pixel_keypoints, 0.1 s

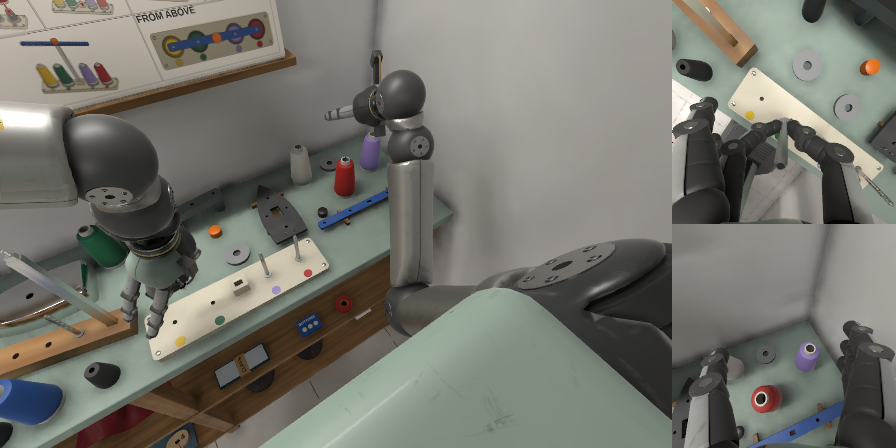R 60 -259 696, -18 -25 95, 97 -18 14, 126, tips 0 -75 145, 23 74 147, 0 74 147, -23 74 147. L -271 98 516, -23 52 82, 43 -70 57, 2, tips 0 11 144, 23 -80 145, 0 -9 146, -23 -84 143. Base. Camera 590, 0 -62 -78

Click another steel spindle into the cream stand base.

R541323500494338500554326500t500500500i500500500m500500500r500500500 L352549582366587561360598567t500489495i500500500m500517491r500495497 B500500500
